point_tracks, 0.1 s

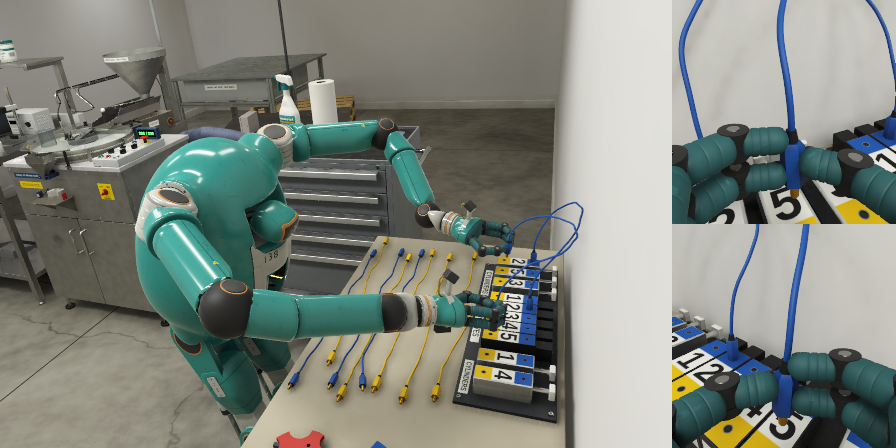R 321 163 1026, 97 -1 26, 25 28 -93, 5, tips 0 -11 129, 12 10 130, -12 11 130. L 420 53 1252, 75 33 -57, -65 48 -58, 5, tips 0 17 130, 12 -6 132, -12 -5 132. Base. Camera 737, -10 -90 -43
0: (442.4, 308.9, 0.996)
1: (494.5, 303.1, 1.038)
2: (501.4, 308.6, 1.015)
3: (0.000, -0.011, 0.129)
4: (0.012, 0.010, 0.130)
5: (-0.012, 0.011, 0.130)
10: (465.0, 228.3, 1.321)
11: (507.2, 247.7, 1.245)
12: (512.0, 242.4, 1.260)
13: (0.000, 0.017, 0.130)
14: (0.012, -0.006, 0.132)
15: (-0.012, -0.005, 0.132)
base: (0.000, 0.000, 0.000)

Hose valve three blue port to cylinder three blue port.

0: (450.4, 297.2, 1.048)
1: (505.3, 295.4, 1.071)
2: (509.4, 299.8, 1.052)
3: (0.000, 0.009, 0.114)
4: (0.012, -0.006, 0.120)
5: (-0.012, -0.008, 0.119)
10: (467.6, 239.0, 1.295)
11: (513.0, 256.3, 1.223)
12: (516.3, 251.8, 1.235)
13: (0.000, -0.007, 0.112)
14: (0.012, 0.015, 0.116)
15: (-0.012, 0.017, 0.116)
